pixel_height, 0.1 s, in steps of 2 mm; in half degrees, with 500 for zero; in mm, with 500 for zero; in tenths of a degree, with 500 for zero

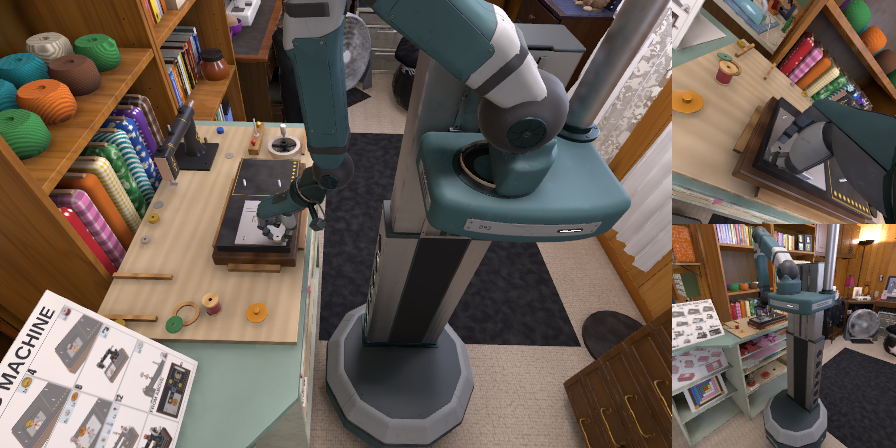R -116 642 526, -3 100 1, -98 -3 19, 7, tips 16 32 124, 16 64 125, 6 44 71. Base. Camera 1606, 2 75 66, 100 -2 0

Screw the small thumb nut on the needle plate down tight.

R277235482500500500506t497496500i502504500m500500500 B500500500
